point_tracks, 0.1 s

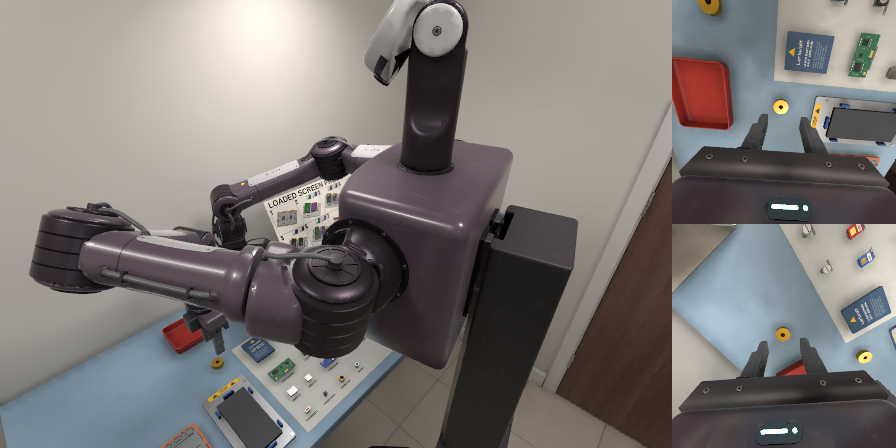R -268 188 1025, 1 86 51, 25 49 -83, 45. L -296 286 862, 1 86 51, 72 35 -60, 45. Base. Camera 774, -1 -86 -51
0: (235.3, 254.5, 0.964)
1: (241.4, 281.4, 1.052)
2: (242.3, 295.9, 0.998)
10: (202.7, 304.5, 0.800)
11: (219.8, 348.9, 0.842)
12: (206.0, 334.0, 0.882)
base: (0.000, 0.000, 0.000)

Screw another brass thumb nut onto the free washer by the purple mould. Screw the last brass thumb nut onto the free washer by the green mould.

0: (231.8, 255.4, 0.959)
1: (238.0, 282.1, 1.048)
2: (238.9, 297.0, 0.994)
10: (202.7, 304.6, 0.800)
11: (219.8, 349.0, 0.842)
12: (206.1, 334.1, 0.881)
